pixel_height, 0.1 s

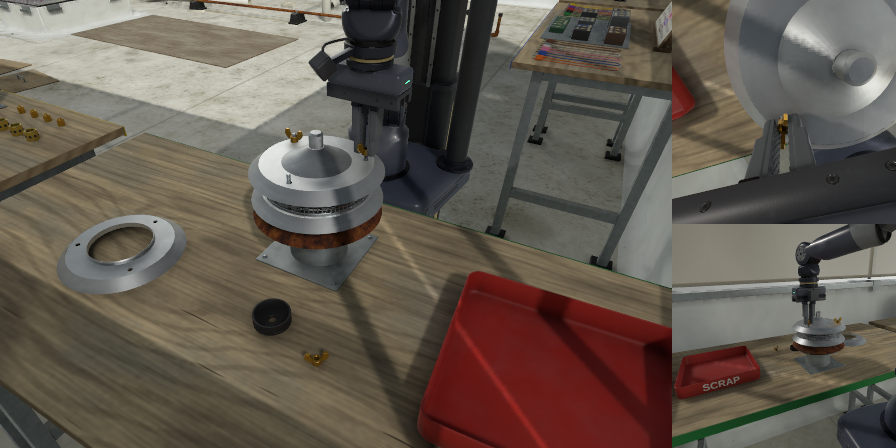R 46 305 609, 0 100 0, -85 0 52, 11. Base. Camera 507, 0 60 80, 100 0 0

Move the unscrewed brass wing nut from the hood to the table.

R366135218500500500489 B500500500
